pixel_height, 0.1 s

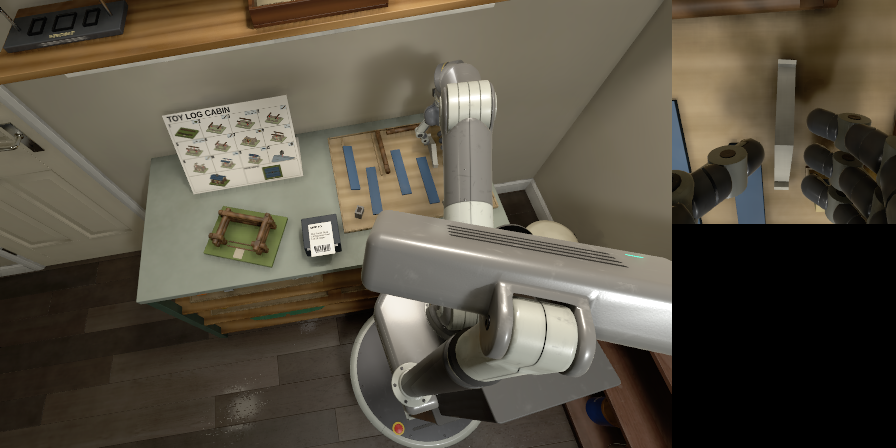R 280 1054 856, 0 100 0, 100 0 7, 31, tips 0 -28 175, 30 26 178, 0 26 178, -30 27 178. Base. Camera 1137, -7 89 45, 100 7 0

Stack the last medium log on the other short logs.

R437136091500500500499t500501500i500499500m500500500r500500500 B500500500
